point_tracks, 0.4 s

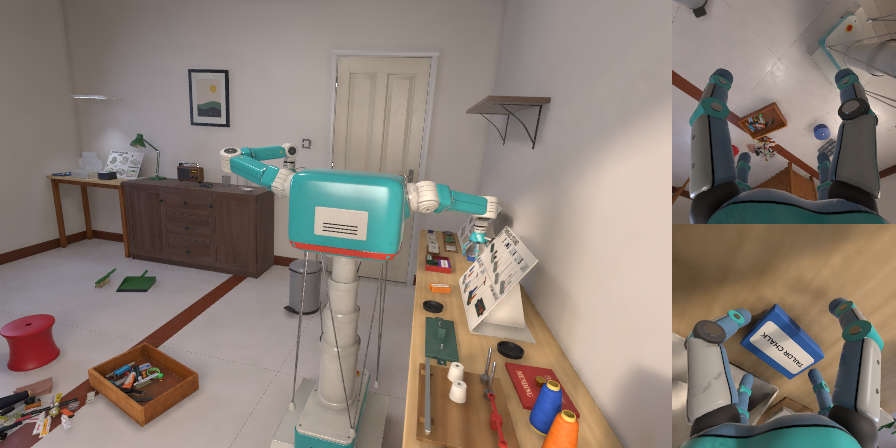R 702 160 1788, -5 97 25, -94 -13 31, 93, tips 0 -53 123, 66 0 123, 0 53 123, -66 0 123. L -237 -152 1787, -5 97 25, 97 11 -22, 126, tips 0 73 123, 73 0 123, 0 -73 123, -73 0 123. Base. Camera 1373, 5 -97 -25
0: (478.4, 231.8, 1.758)
1: (486.9, 256.6, 1.770)
2: (463.0, 253.1, 1.806)
3: (0.000, -0.053, 0.123)
4: (0.066, 0.000, 0.123)
5: (0.000, 0.053, 0.123)
6: (-0.066, 0.000, 0.123)
10: (288.2, 168.7, 1.756)
11: (301.5, 194.1, 1.770)
12: (274.2, 191.4, 1.803)
13: (0.000, 0.073, 0.123)
14: (0.073, 0.000, 0.123)
15: (0.000, -0.073, 0.123)
16: (-0.073, 0.000, 0.123)
base: (0.000, 0.000, 0.000)

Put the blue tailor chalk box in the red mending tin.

0: (478.4, 231.8, 1.758)
1: (484.8, 256.2, 1.773)
2: (465.1, 253.3, 1.802)
3: (0.000, -0.043, 0.123)
4: (0.041, 0.000, 0.125)
5: (0.000, 0.043, 0.123)
6: (-0.040, 0.000, 0.125)
